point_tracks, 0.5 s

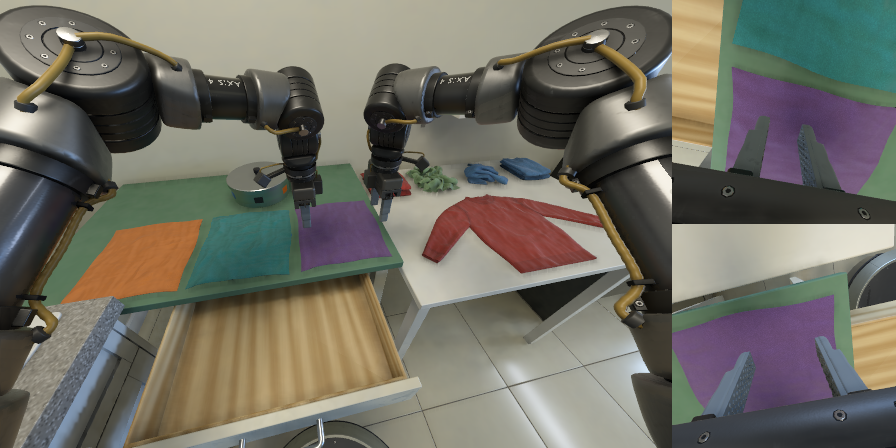R 115 -41 602, 1 75 66, 19 65 -74, 61. L -77 -15 575, 0 75 66, -21 -64 74, 30. Base. Head -1 41. Camera 1319, 0 -75 -66
0: (383.9, 166.8, 0.522)
1: (372.9, 199.0, 0.632)
2: (383.0, 217.2, 0.572)
10: (300.2, 175.4, 0.496)
11: (303.8, 211.2, 0.593)
12: (305.9, 223.4, 0.557)
base: (0.000, 0.000, 0.000)
head: (-0.021, 0.721)

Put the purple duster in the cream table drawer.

0: (378.7, 170.4, 0.562)
1: (369.4, 200.7, 0.670)
2: (378.0, 216.7, 0.614)
10: (300.1, 179.3, 0.535)
11: (303.1, 210.0, 0.641)
12: (305.9, 226.4, 0.588)
base: (0.000, 0.000, -0.001)
